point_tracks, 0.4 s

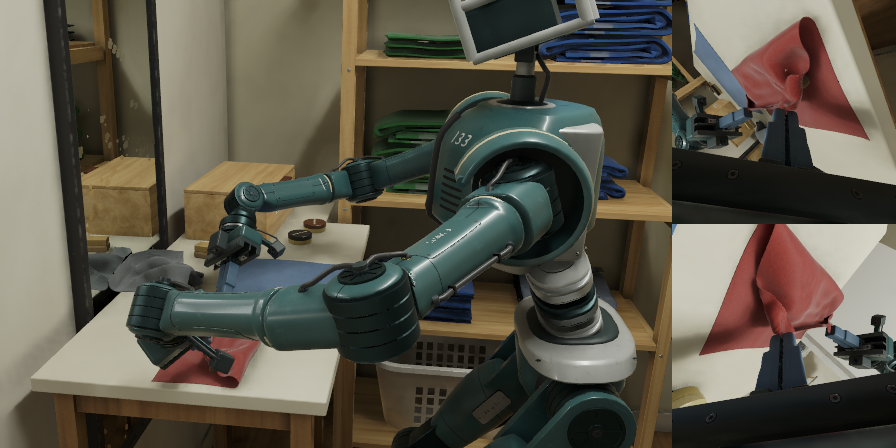R -196 126 1215, -9 81 -57, 68 -37 -63, 1. L -204 176 1046, 8 33 94, -77 62 -16, 2. Base. Camera 542, 2 -95 -30
0: (234.7, 238.6, 1.284)
1: (219.2, 297.1, 1.222)
2: (226.3, 293.4, 1.208)
10: (176.4, 324.8, 0.933)
11: (194.0, 344.8, 1.044)
12: (205.4, 335.5, 1.048)
base: (0.000, 0.000, 0.000)

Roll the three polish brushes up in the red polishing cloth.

0: (234.2, 243.4, 1.281)
1: (219.4, 304.5, 1.227)
2: (227.0, 301.7, 1.213)
10: (177.7, 328.1, 0.941)
11: (194.2, 353.7, 1.048)
12: (205.2, 345.7, 1.052)
